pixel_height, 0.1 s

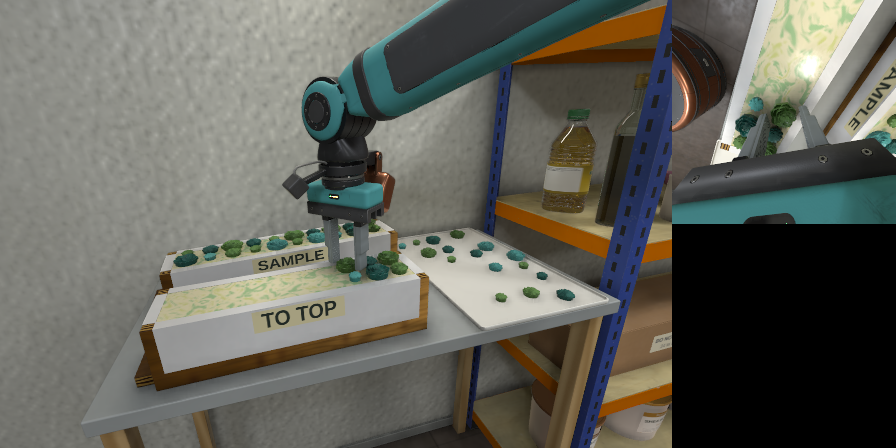R 6 223 476, 0 100 0, -80 1 60, 42. Camera 334, -2 33 94, 100 5 0

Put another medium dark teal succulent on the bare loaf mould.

R348241137501500501497
